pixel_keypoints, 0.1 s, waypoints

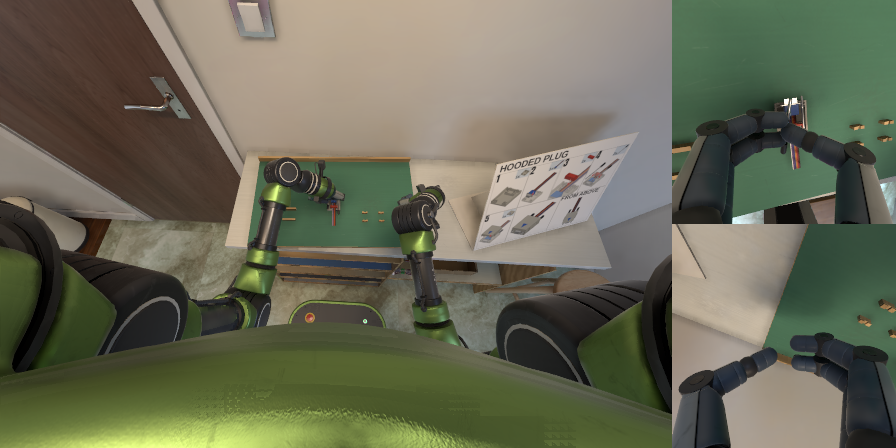R 249 -84 805, 4 -18 98, -89 45 11, 12, tips 0 -15 129, 12 14 130, -12 14 131. L -24 -84 847, 19 16 97, 97 12 -21, 0, tips 0 6 128, 12 -5 130, -12 -4 131. Camera 800, 0 -39 -92

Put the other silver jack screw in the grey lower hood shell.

R589463499583454500572463500t500500499i500500500m500500500 L484443505495462504489462503t500498499i500503498m500503498
